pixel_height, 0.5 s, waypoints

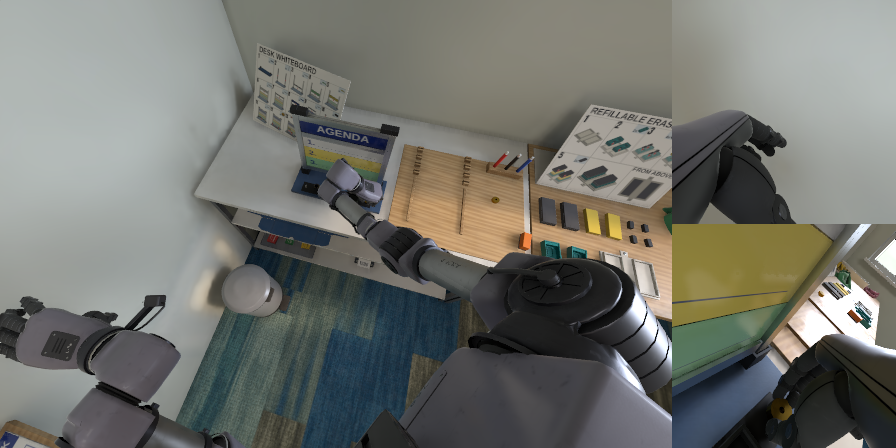R 121 829 467, 0 100 0, 100 0 5, 18, tips 15 30 124, 22 63 125, 5 63 124, -12 43 56, -28 40 51. L -475 472 34, -66 71 26, 71 69 -9, 96, tips 15 12 123, 26 -105 124, 5 -106 125, -16 -106 122, -40 -102 103. Base. Camera 869, 0 92 40, 100 0 0

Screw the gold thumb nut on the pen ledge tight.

R367199039500417500504t500498499i500502500m500502499r500499501l500500500 L069312397
